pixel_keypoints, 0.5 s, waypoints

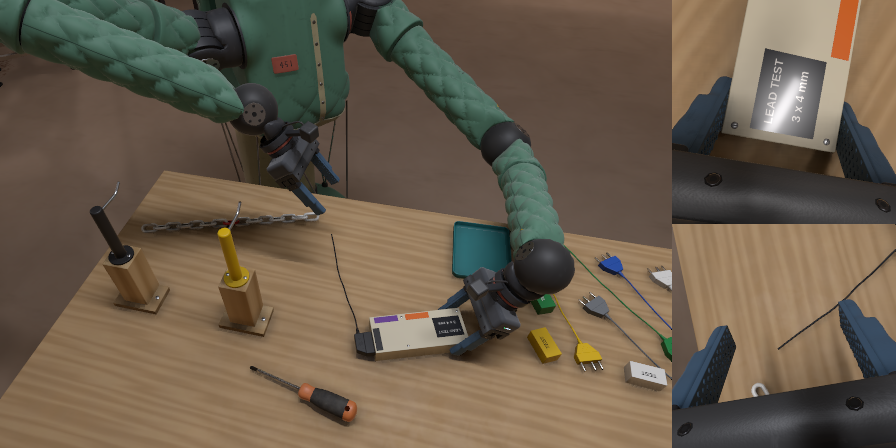R -21 -60 894, 60 66 46, -30 71 -64, 78. L 213 193 851, -56 61 57, -11 -73 67, 72. Camera 783, -1 -67 -74

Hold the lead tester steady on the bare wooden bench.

R452416506498457505483509506 L647572539599585543599638554
